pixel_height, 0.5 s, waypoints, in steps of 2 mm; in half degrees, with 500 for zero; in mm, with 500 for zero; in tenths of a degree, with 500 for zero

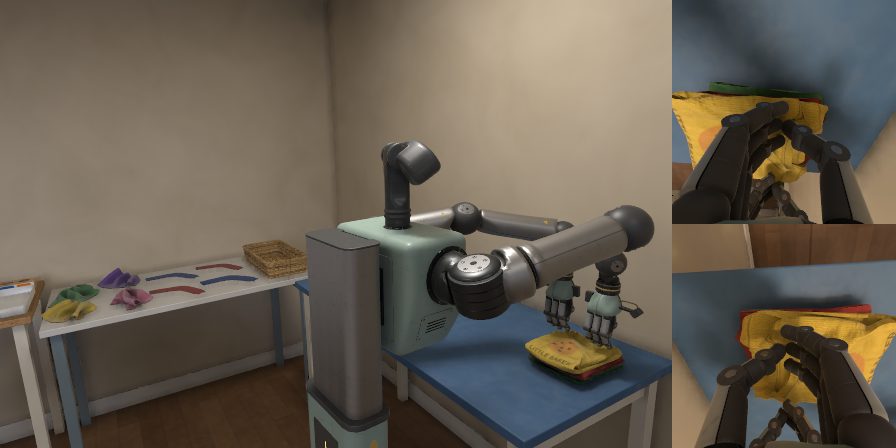R 736 621 1170, -1 100 2, -87 0 -49, 0, tips 0 -7 143, 23 6 146, 0 9 148, -23 6 146. L 677 619 1286, 2 100 -3, 86 0 51, 0, tips 0 6 143, 23 -4 146, 0 -9 148, -23 -4 146. Base. Camera 1559, -1 21 98, 100 5 0

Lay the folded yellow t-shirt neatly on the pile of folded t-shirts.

R600340468500500500512t500492501i500507500m500504499r500507500 L560323468500500500512t500509502i500491501m500495499r500491501 B500500500
